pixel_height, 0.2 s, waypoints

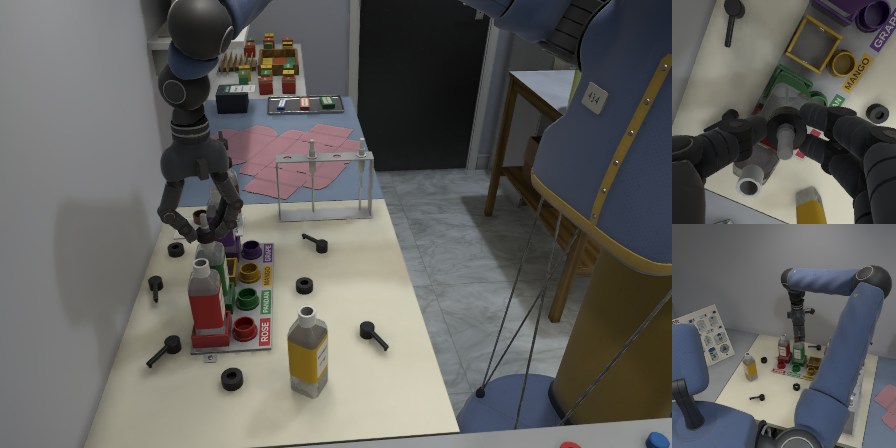R -237 517 765, -2 100 -1, 86 2 51, 26, tips 0 -25 176, 15 22 178, -15 24 178. Base. Camera 710, 0 55 83, 100 0 0

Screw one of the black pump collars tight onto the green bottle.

R204228192500552499486t500509498i500495499m500495499 B500500501
